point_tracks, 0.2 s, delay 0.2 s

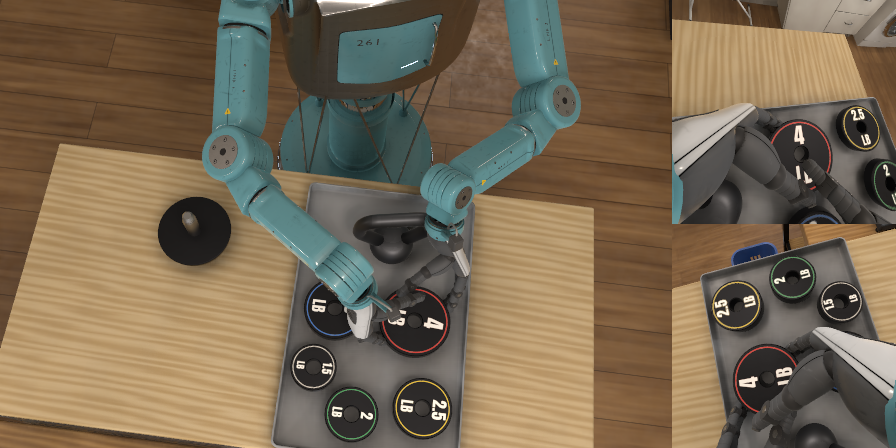R 112 165 1258, 75 5 66, -51 68 52, 96, tips 15 -11 124, 21 110 122, 4 111 123. L 159 133 1277, -54 78 30, -74 -28 -61, 96, tips 15 11 123, 21 -111 122, 4 -112 123. Base. Camera 1313, 1 -35 -94
0: (348.3, 319.3, 1.179)
1: (417.6, 296.0, 1.228)
2: (380.9, 336.8, 1.288)
3: (0.015, -0.011, 0.124)
4: (0.021, 0.110, 0.122)
5: (0.004, 0.111, 0.123)
10: (464.8, 245.5, 1.241)
11: (402.3, 290.6, 1.241)
12: (445.6, 304.5, 1.312)
13: (0.015, 0.011, 0.123)
14: (0.021, -0.111, 0.122)
15: (0.004, -0.112, 0.123)
base: (0.000, 0.000, 0.000)

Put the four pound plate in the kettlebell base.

0: (355.0, 318.8, 1.186)
1: (423.3, 293.8, 1.232)
2: (389.9, 333.3, 1.293)
3: (0.015, -0.011, 0.123)
4: (0.021, 0.098, 0.126)
5: (0.004, 0.098, 0.127)
10: (460.7, 248.9, 1.243)
11: (398.0, 292.3, 1.242)
12: (437.8, 307.6, 1.310)
14: (0.021, -0.097, 0.126)
15: (0.005, -0.096, 0.127)
